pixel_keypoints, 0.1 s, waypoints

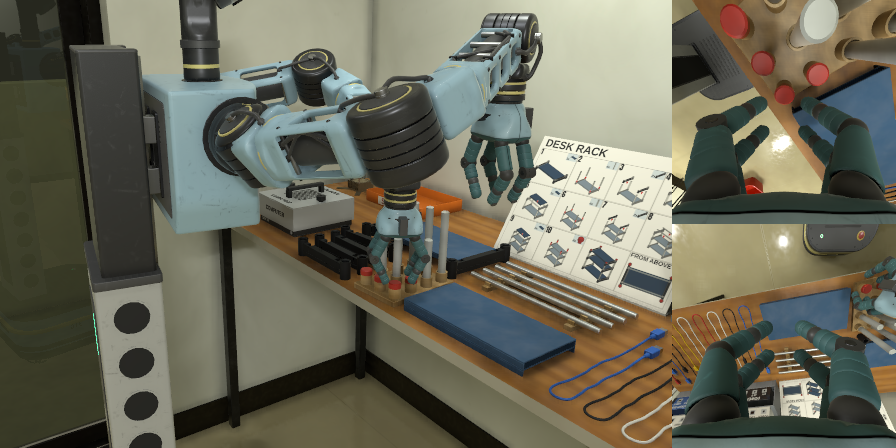R 238 -49 918, -1 95 31, -42 -29 86, 22, tips 19 -19 131, 19 19 131, -19 19 131, -19 -19 131. L 116 93 1157, -1 95 31, 100 -2 7, 34, tips 19 25 131, 19 -25 131, -19 -25 131, -19 25 131. Base. Camera 1297, 1 -95 -31

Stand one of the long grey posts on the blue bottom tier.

R664331500665455502649446498t500501500i500500500m500500500r500500500 L562503508574590508545591507t500500500i500500500m500500500r500500500
